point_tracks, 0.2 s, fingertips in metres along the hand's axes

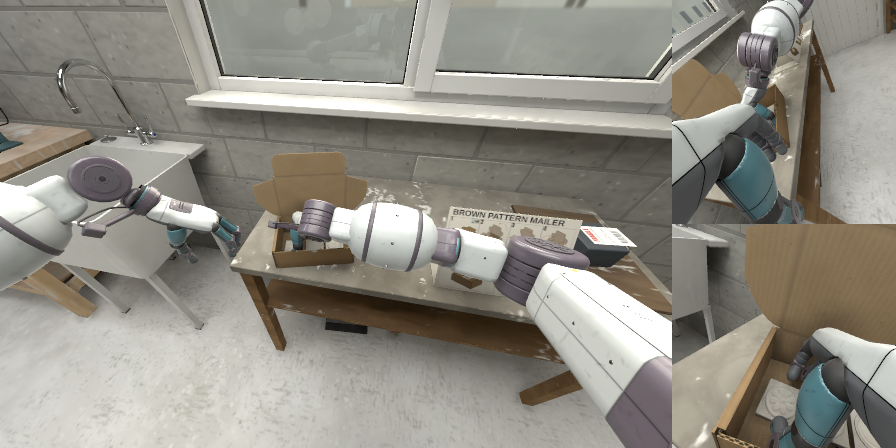R -135 67 761, -30 71 64, -5 -68 73, 34, tips 22 20 140, 24 93 137, 9 55 79. L -311 73 586, 0 74 68, -95 21 -23, 70, tips 21 -13 153, 30 -104 155, 6 -104 155. Base. Head -4 43. Camera 1359, 0 -73 -68
0: (301.5, 217.1, 0.685)
1: (292.9, 250.0, 0.742)
2: (294.3, 237.6, 0.781)
3 thumb: (0.022, 0.020, 0.140)
4 index: (0.024, 0.093, 0.137)
5 middle: (0.009, 0.055, 0.079)
10: (191.3, 215.8, 0.504)
11: (191.4, 256.3, 0.575)
12: (230.2, 247.9, 0.596)
13 thumb: (0.021, -0.013, 0.153)
14 index: (0.030, -0.104, 0.155)
15 middle: (0.006, -0.104, 0.155)
base: (0.000, 0.000, 0.000)
head: (-0.070, 0.752)

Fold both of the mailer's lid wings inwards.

0: (301.3, 215.3, 0.680)
1: (292.6, 249.6, 0.734)
2: (294.2, 235.3, 0.779)
3 thumb: (0.021, 0.014, 0.151)
4 index: (0.021, 0.101, 0.151)
5 middle: (0.009, 0.054, 0.085)
10: (191.4, 215.8, 0.504)
11: (191.5, 256.3, 0.575)
12: (230.2, 247.9, 0.596)
